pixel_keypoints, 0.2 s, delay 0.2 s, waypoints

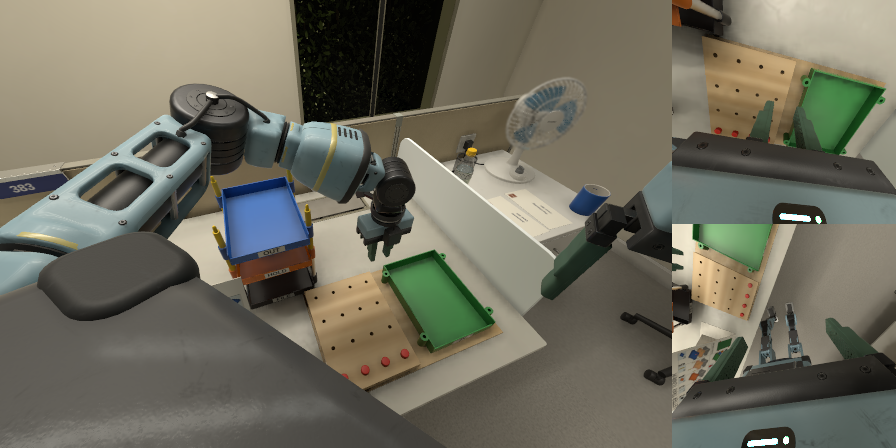R 251 77 214, 0 72 69, 84 37 -38, 110. L 104 70 624, -1 71 70, 94 -24 26, 29. Base. Head 32 44. Camera 658, 0 -72 -69

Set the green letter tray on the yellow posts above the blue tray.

R915471499710584499888703501 L568533582568574570551582571
